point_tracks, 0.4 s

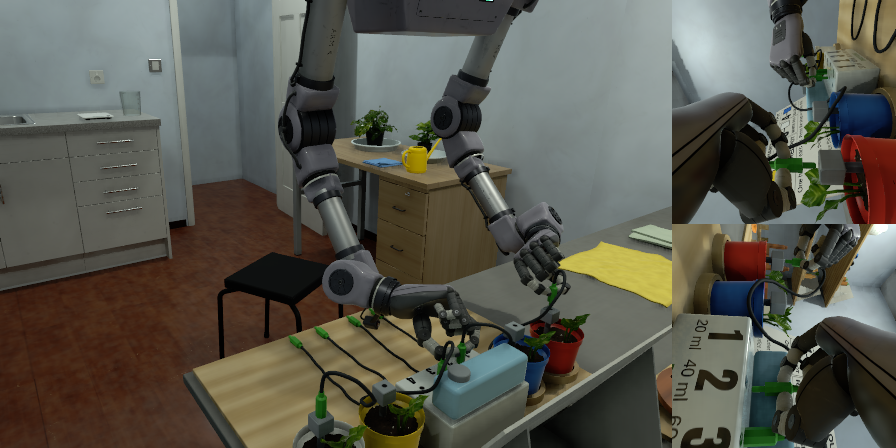R 197 196 751, 41 68 -61, 90 -41 15, 2, tips 13 33 108, 21 54 109, 5 45 62, -12 43 56, -28 40 51. L 375 120 851, 23 69 -69, 83 23 51, 2, tips 13 -33 108, 21 -54 109, 5 -44 63, -12 -42 56, -28 -39 52. Base. Camera 541, 1 -95 -32
0: (424.1, 292.1, 0.824)
1: (459.2, 355.8, 0.749)
2: (471.5, 349.3, 0.752)
3: (0.013, 0.033, 0.108)
4: (0.021, 0.054, 0.109)
5: (0.005, 0.045, 0.062)
6: (-0.012, 0.043, 0.056)
7: (-0.028, 0.040, 0.051)
10: (519.9, 243.1, 0.933)
11: (557.8, 294.3, 0.856)
12: (550.2, 292.3, 0.845)
13: (0.013, -0.033, 0.108)
14: (0.021, -0.054, 0.109)
15: (0.005, -0.044, 0.063)
16: (-0.012, -0.042, 0.056)
17: (-0.028, -0.039, 0.052)
base: (0.000, 0.000, 0.000)

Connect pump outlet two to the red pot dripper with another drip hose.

0: (424.0, 295.8, 0.828)
1: (459.6, 359.0, 0.752)
2: (470.9, 353.0, 0.755)
3: (0.017, 0.047, 0.102)
4: (0.021, 0.042, 0.102)
5: (0.005, 0.044, 0.063)
7: (-0.028, 0.041, 0.051)
10: (519.6, 246.4, 0.936)
11: (557.1, 297.3, 0.858)
12: (550.0, 295.4, 0.848)
13: (0.017, -0.047, 0.101)
14: (0.021, -0.041, 0.101)
17: (-0.027, -0.039, 0.052)
